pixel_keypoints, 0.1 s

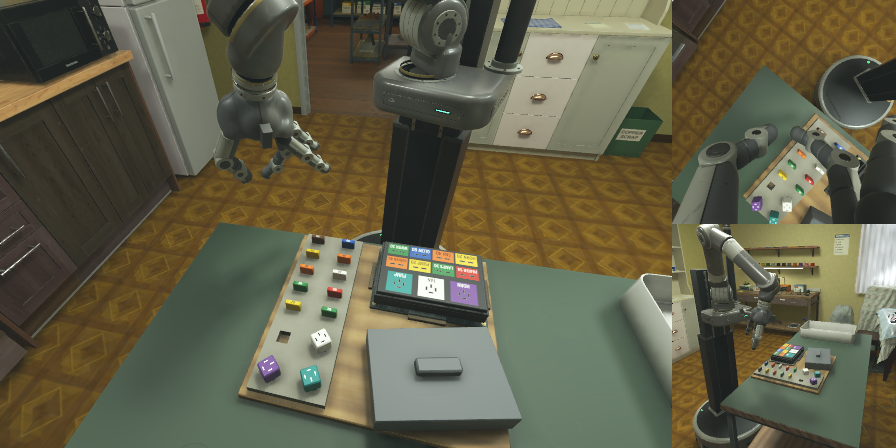R -147 -98 616, -18 54 82, 91 -23 35, 16, tips 0 -21 176, 30 124 158, 0 19 179, -30 124 158. Base. Camera 580, -1 -74 -68

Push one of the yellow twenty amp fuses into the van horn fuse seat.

R430376482419450484434443485t500500500i500500500m500500500r500500500 B500500500
